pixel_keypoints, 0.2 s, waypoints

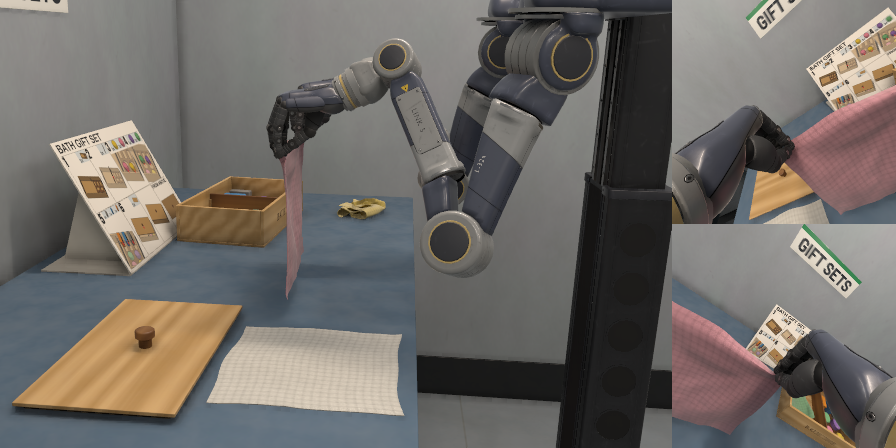R -71 -180 1383, -43 88 22, -90 -43 -3, 0, tips 14 38 123, 21 47 125, 4 46 125, -13 47 121, -27 49 109. L -91 -126 1174, -42 85 31, 90 43 3, 0, tips 14 -43 122, 22 -47 125, 3 -45 125, -13 -47 122, -28 -49 109. Base. Camera 475, 2 -97 -26

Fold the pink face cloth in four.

R482284503464372502452364502t506532484i498482490m501491494r500501500l500500500 L466296502444397502433390502t505474486i496519490m502507495l500500500 B500500500
